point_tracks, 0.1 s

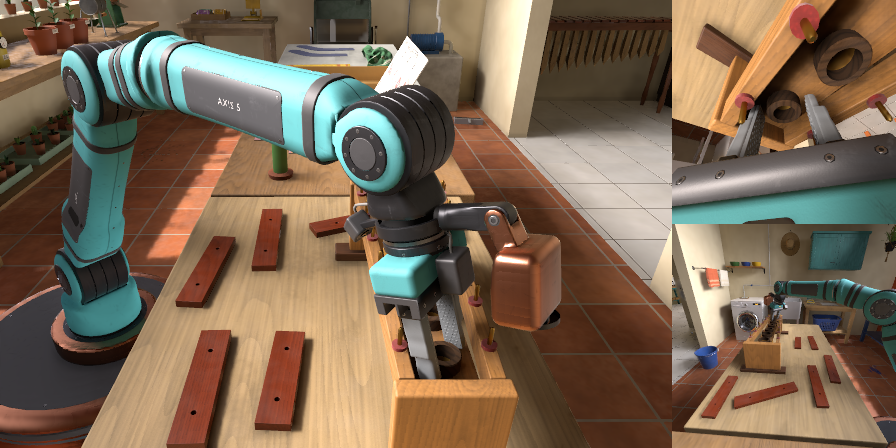R 108 131 503, 25 92 29, 60 -38 71, 48. Camera 506, 0 -88 -48
0: (416.8, 243.7, 0.468)
1: (425.1, 369.9, 0.479)
2: (454.5, 332.3, 0.527)

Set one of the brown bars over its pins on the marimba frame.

0: (413.7, 229.7, 0.464)
1: (422.2, 357.4, 0.475)
2: (452.2, 320.6, 0.523)
